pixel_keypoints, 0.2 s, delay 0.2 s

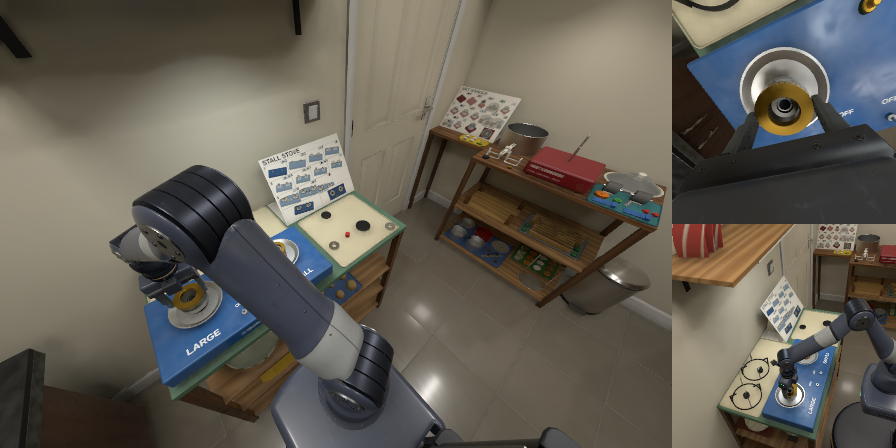R -422 201 638, 0 71 71, 81 -42 41, 77. Base. Camera 729, 0 -71 -71

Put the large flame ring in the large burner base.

R331570505336617509368593501 B500500500
